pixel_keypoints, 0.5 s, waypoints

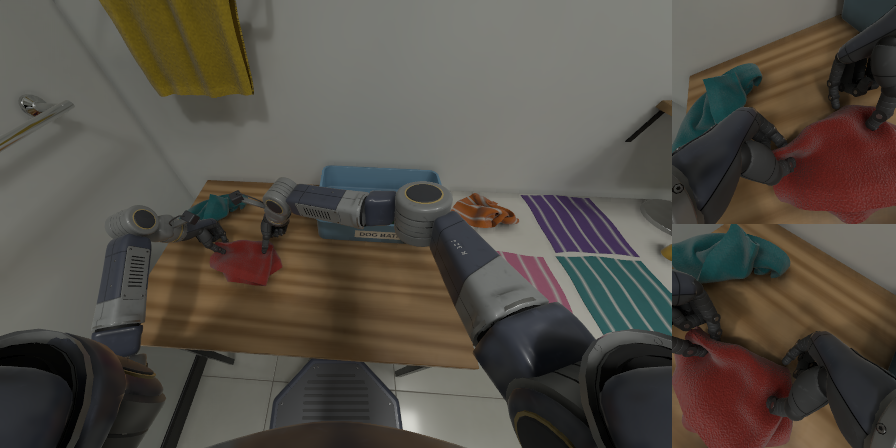R -218 59 693, -30 86 41, -17 -47 87, 33, tips 15 14 124, 15 80 125, 7 43 74, -10 41 66, -21 39 60. L -341 71 681, 33 72 61, -4 65 -76, 2, tips 15 -35 124, 16 -57 125, 6 -45 62, -10 -43 56, -22 -42 51. Base. Head 0 52. Camera 615, 0 -61 -79

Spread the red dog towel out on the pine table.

R436475500428532507430521493t500507500i500493500m500500499r500500499l500499500 L360490501387536506389531496t501489497i502512496m500500500r500500500l500500500 B500500500
